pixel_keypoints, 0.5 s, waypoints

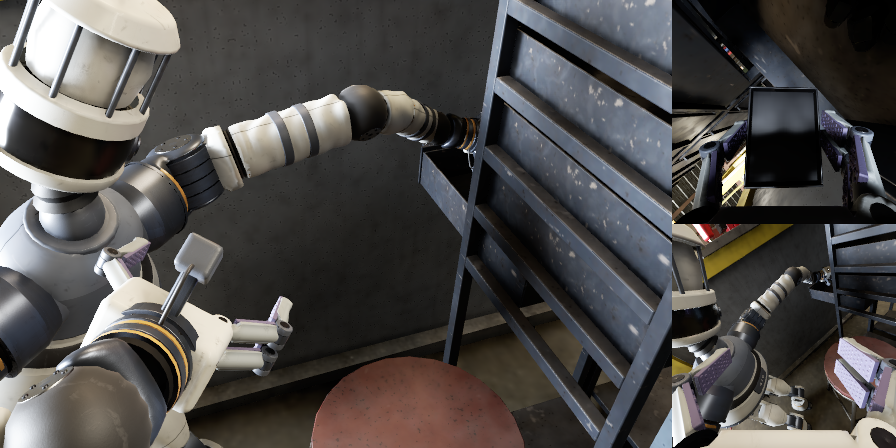R -112 52 528, 8 -24 97, 88 47 5, 120. L 416 -162 1255, 96 12 24, -26 18 95, 89. Camera 1499, -1 -79 -61

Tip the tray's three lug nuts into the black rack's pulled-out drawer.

R324675500 L647361491681394493712367504
